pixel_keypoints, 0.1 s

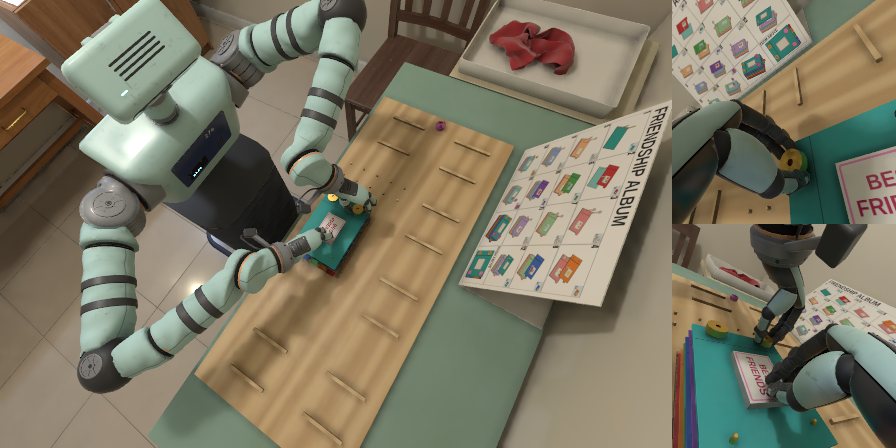R -32 27 734, 36 -8 93, 84 -41 -36, 0, tips 12 36 103, 19 42 105, 3 41 104. L 52 -36 753, 12 36 92, -98 -8 17, 22, tips 13 -22 105, 18 -56 106, 4 -57 106. Base. Camera 1551, -13 -36 -93

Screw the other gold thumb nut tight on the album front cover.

R463525503482518503489513503t500502500i499497499m500499500 L517442500515476498526478501t500490497i500509498m500504498 B500500500
